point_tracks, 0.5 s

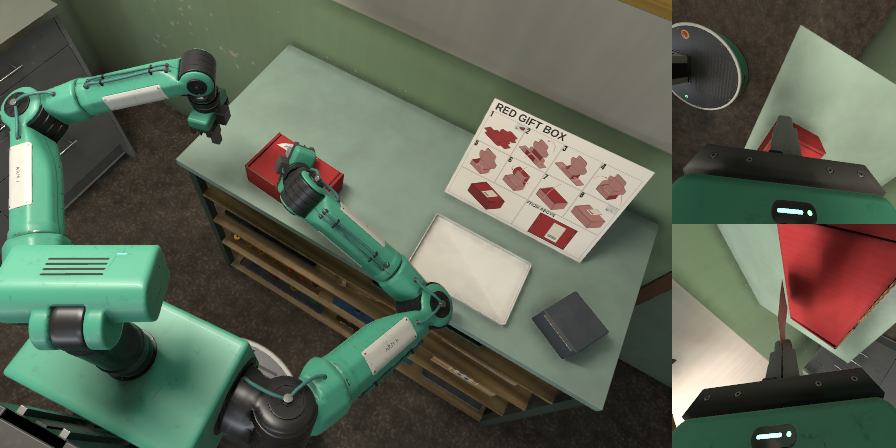R -107 -170 1091, -20 -53 83, -42 81 42, 0. L -292 -210 1113, -5 48 88, 27 -84 47, 0. Base. Camera 1060, 5 -46 -88
0: (296.6, 174.1, 0.992)
1: (291.9, 148.4, 1.087)
2: (288.7, 155.7, 1.095)
10: (205.7, 102.4, 1.007)
11: (217.1, 134.1, 1.118)
12: (213.9, 140.3, 1.108)
base: (0.000, 0.000, 0.000)

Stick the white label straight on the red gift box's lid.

0: (295.2, 179.9, 1.010)
1: (291.0, 154.0, 1.105)
2: (287.8, 161.3, 1.114)
10: (259.2, 95.9, 1.042)
11: (267.5, 131.4, 1.147)
12: (263.1, 136.4, 1.137)
base: (0.000, 0.000, 0.001)
